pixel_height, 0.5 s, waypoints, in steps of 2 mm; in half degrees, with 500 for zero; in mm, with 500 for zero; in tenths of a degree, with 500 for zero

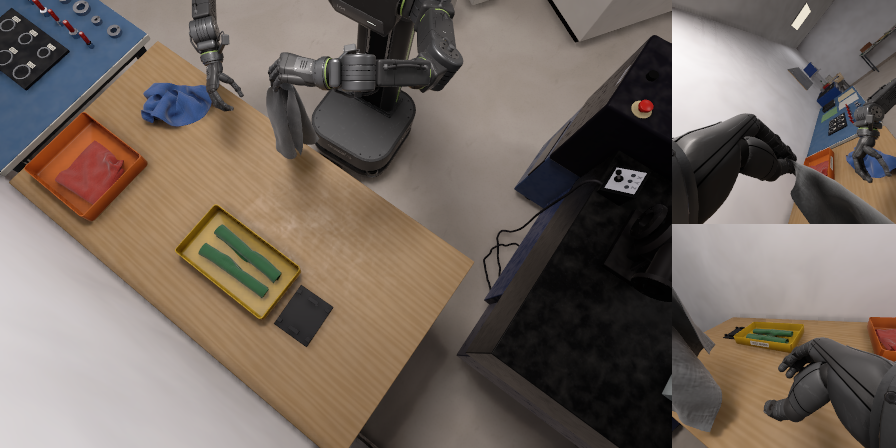R -303 1086 704, 65 66 -39, -52 1 -85, 40, tips 12 13 105, 18 65 105, 3 66 105, -10 66 102, -23 67 92. L -130 799 576, -56 82 13, 80 57 -19, 0, tips 11 -33 105, 18 -41 105, 4 -42 106, -10 -38 102, -23 -40 92. Base. Camera 2095, 0 96 28, 100 0 0

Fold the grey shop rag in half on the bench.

R241122513492490487501t500500500i500500500m500500500r500500500l500500500 L278077648500500500500t508462476i497522488m501513493r500499500l500500500 B500500500
